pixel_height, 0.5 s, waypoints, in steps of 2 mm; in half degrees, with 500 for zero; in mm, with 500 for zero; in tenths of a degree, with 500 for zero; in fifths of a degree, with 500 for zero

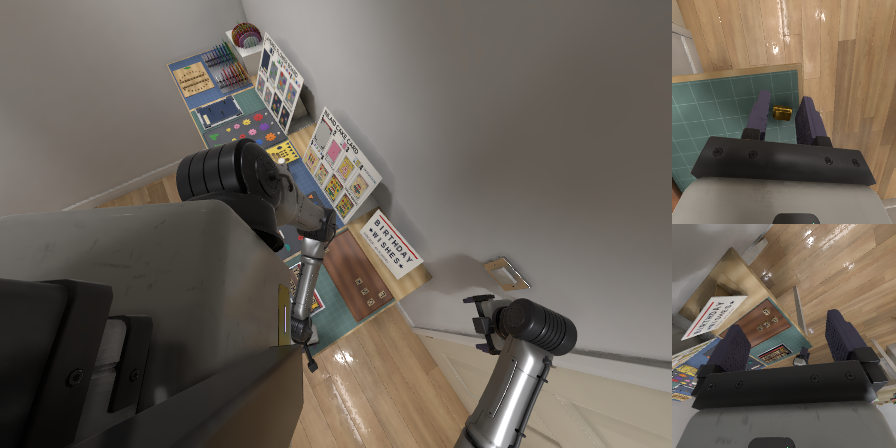R 356 607 -18, 0 100 0, 9 0 -100, 94. L -101 919 -101, 11 91 -40, -96 0 -27, 34. Base. Head 85 68. Camera 1776, 0 93 38, 100 0 0

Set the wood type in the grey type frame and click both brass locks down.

R478322584 L307344427500500500479 B500500500
